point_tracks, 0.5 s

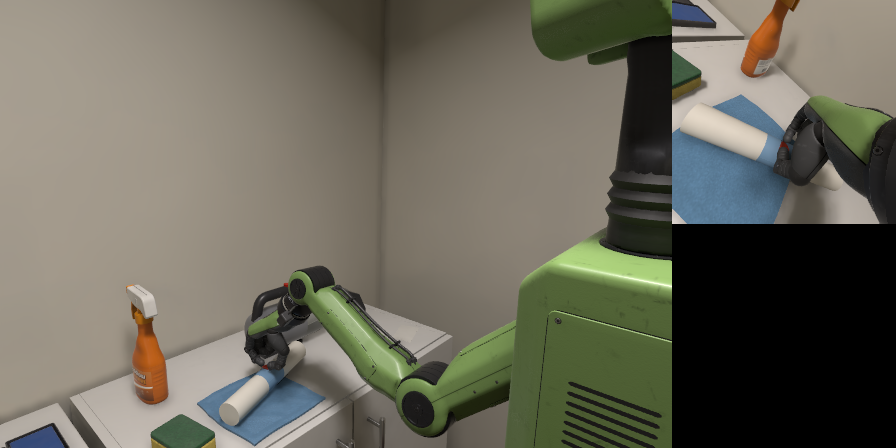R -142 296 907, 0 98 21, -86 -11 51, 3, tips 18 33 107, 18 58 108, 6 44 68, -10 42 59. Camera 533, 0 -98 -22
0: (263.6, 312.7, 0.881)
1: (270.1, 368.8, 0.901)
2: (261.5, 365.8, 0.913)
3: (0.018, 0.033, 0.107)
4: (0.018, 0.058, 0.108)
5: (0.006, 0.044, 0.068)
6: (-0.010, 0.042, 0.059)

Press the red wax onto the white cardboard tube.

0: (263.6, 315.1, 0.882)
1: (269.8, 370.9, 0.903)
2: (262.0, 368.1, 0.913)
3: (0.018, 0.036, 0.105)
4: (0.018, 0.056, 0.107)
5: (0.006, 0.044, 0.067)
6: (-0.010, 0.042, 0.060)
